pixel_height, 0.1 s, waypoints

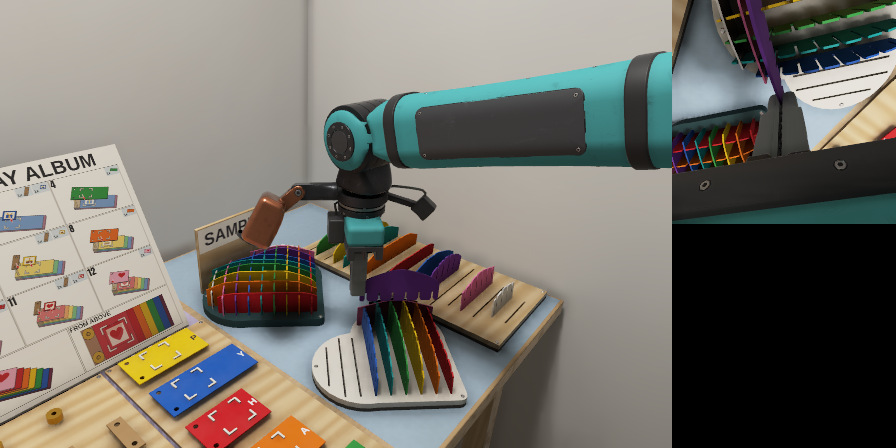R 43 395 613, 0 100 0, 8 0 -100, 1. Base. Camera 482, 1 44 90, 100 -3 0

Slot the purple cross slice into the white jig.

R355307047500499500499 B500500500
